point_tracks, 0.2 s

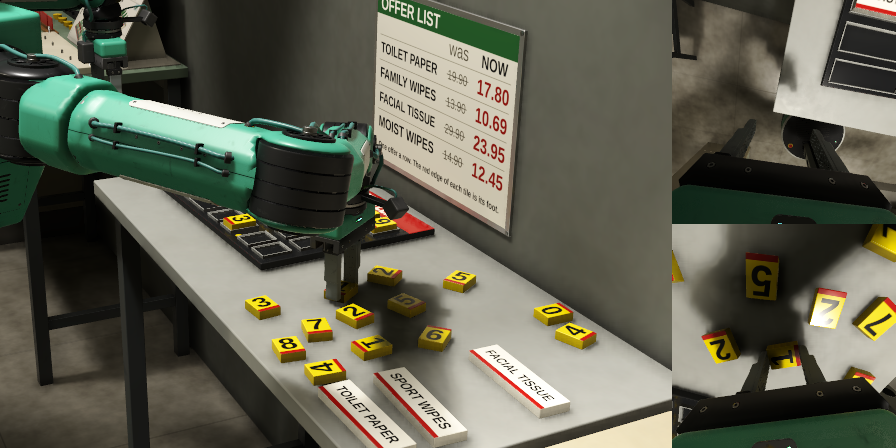R 9 88 1627, -2 93 37, -48 32 -82, 43. L -413 -220 2024, -2 93 36, 49 32 -81, 80. Base. Camera 695, 2 -93 -37
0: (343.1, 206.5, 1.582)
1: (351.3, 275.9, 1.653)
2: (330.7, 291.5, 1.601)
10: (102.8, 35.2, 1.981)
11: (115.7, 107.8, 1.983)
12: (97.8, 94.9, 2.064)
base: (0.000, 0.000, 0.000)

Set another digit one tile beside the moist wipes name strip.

0: (343.0, 202.1, 1.579)
1: (350.0, 272.8, 1.646)
2: (332.2, 286.2, 1.602)
10: (102.9, 35.3, 1.981)
11: (115.8, 107.8, 1.983)
12: (97.9, 94.9, 2.064)
